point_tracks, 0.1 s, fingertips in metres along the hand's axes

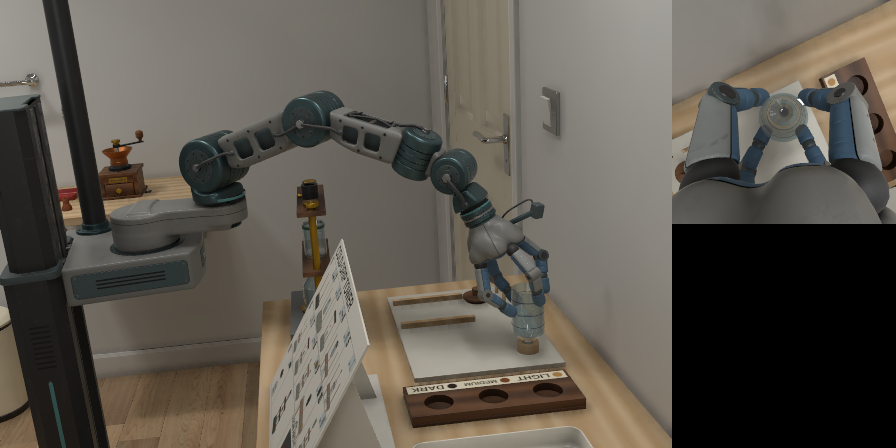R 341 131 1448, 51 86 9, -81 51 -30, 57, tips 0 -39 157, 38 0 158, 0 38 158, -39 0 158. Base. Camera 692, -8 -95 -29
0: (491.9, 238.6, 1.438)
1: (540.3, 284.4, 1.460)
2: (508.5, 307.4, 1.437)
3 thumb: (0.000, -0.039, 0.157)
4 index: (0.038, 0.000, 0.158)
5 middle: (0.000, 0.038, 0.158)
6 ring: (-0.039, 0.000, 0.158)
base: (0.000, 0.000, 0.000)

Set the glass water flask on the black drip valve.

0: (491.9, 238.6, 1.438)
1: (536.9, 286.9, 1.457)
2: (512.1, 304.9, 1.439)
3 thumb: (0.000, -0.027, 0.153)
4 index: (0.019, 0.000, 0.151)
5 middle: (0.000, 0.017, 0.150)
6 ring: (-0.019, 0.000, 0.151)
